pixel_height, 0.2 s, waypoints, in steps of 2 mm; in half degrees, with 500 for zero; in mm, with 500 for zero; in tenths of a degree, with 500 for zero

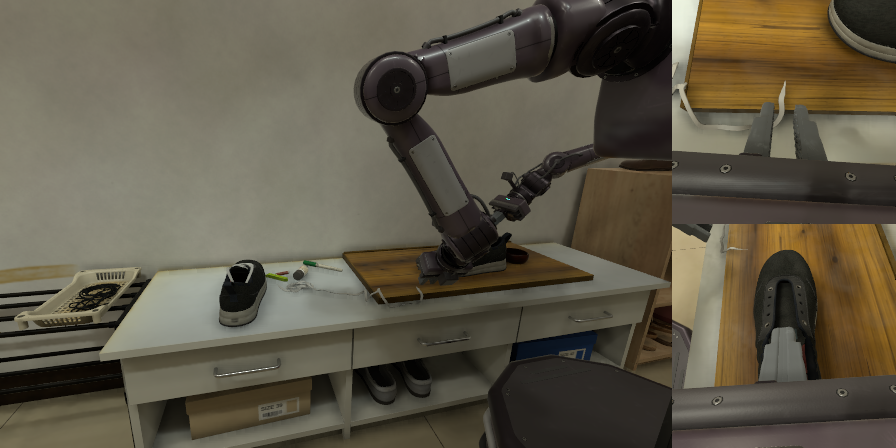R 476 252 966, -74 64 -19, -25 0 97, 0. L 240 336 751, -13 71 69, 98 0 19, 18. Base. Camera 808, 1 25 97, 100 -2 0

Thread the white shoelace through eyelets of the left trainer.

R485226278 L427278237 B500500500
